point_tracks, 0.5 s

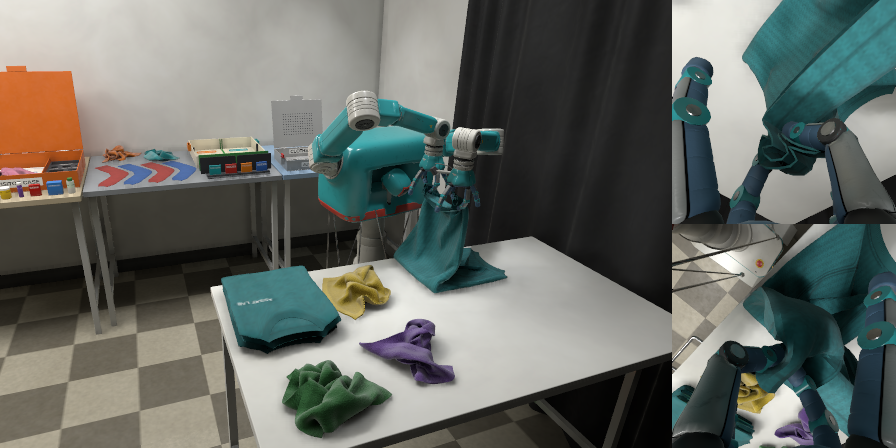R 322 -117 1703, -3 92 38, 40 36 -84, 2, tips 0 -9 120, 84 0 118, 0 7 119, -75 0 122. L 384 -54 1559, -3 92 39, -38 -37 85, 1, tips 0 8 120, 76 0 122, 0 -7 119, -76 0 122. Base. Camera 1615, 3 -92 -39
0: (432.2, 155.0, 1.657)
1: (426.7, 188.0, 1.712)
2: (430.3, 190.0, 1.693)
3: (0.000, -0.009, 0.120)
4: (0.084, 0.000, 0.118)
5: (0.000, 0.007, 0.119)
6: (-0.075, 0.000, 0.122)
10: (461.8, 169.1, 1.512)
11: (454.9, 204.6, 1.568)
12: (458.9, 206.9, 1.550)
13: (0.000, 0.008, 0.120)
14: (0.076, 0.000, 0.122)
15: (0.000, -0.007, 0.119)
16: (-0.076, 0.000, 0.122)
base: (0.000, 0.000, 0.000)

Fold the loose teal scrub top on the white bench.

0: (430.7, 155.0, 1.652)
1: (425.4, 188.2, 1.707)
2: (428.5, 190.0, 1.690)
3: (0.000, 0.008, 0.108)
5: (0.000, -0.016, 0.101)
6: (-0.076, 0.000, 0.122)
10: (458.4, 169.5, 1.507)
11: (452.0, 205.3, 1.562)
12: (455.5, 207.4, 1.545)
13: (0.000, -0.010, 0.108)
14: (0.075, 0.000, 0.122)
15: (0.000, 0.017, 0.100)
base: (-0.001, -0.001, 0.013)
